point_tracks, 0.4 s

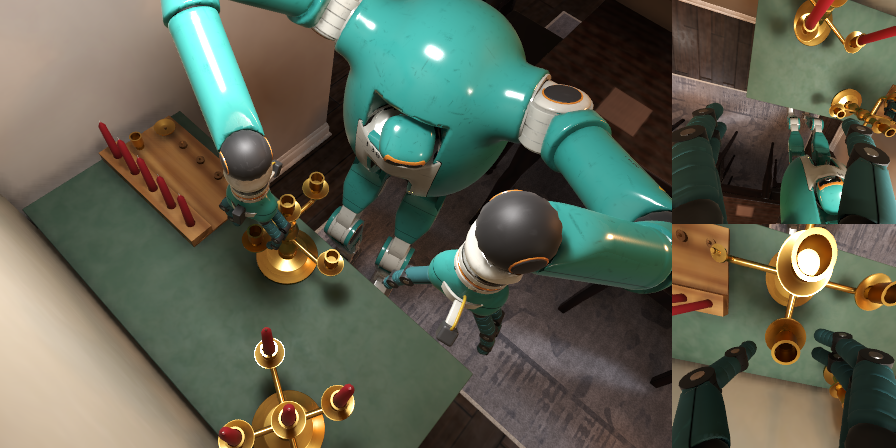R -152 10 843, -11 46 88, 89 44 -12, 63, tips 0 -40 146, 12 41 146, -12 39 147. L 139 116 605, -10 47 88, -85 -50 17, 126, tips 0 75 145, 12 -74 147, -12 -74 147. Base. Camera 1014, 10 -47 -88
0: (250.4, 195.9, 0.737)
1: (235.3, 218.9, 0.848)
2: (273.5, 238.2, 0.838)
3: (0.000, -0.040, 0.146)
4: (0.012, 0.041, 0.146)
5: (-0.012, 0.039, 0.147)
10: (470.0, 276.9, 0.500)
11: (390.8, 280.8, 0.618)
12: (486.9, 338.7, 0.592)
13: (0.000, 0.075, 0.145)
14: (0.012, -0.074, 0.147)
15: (-0.012, -0.074, 0.147)
base: (0.000, 0.000, 0.000)

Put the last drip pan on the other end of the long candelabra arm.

0: (249.7, 191.6, 0.725)
1: (233.7, 215.0, 0.836)
2: (274.2, 235.5, 0.825)
3: (0.000, -0.042, 0.146)
4: (0.012, 0.042, 0.146)
5: (-0.012, 0.041, 0.147)
10: (470.2, 276.7, 0.499)
11: (390.9, 280.6, 0.617)
12: (487.0, 338.5, 0.592)
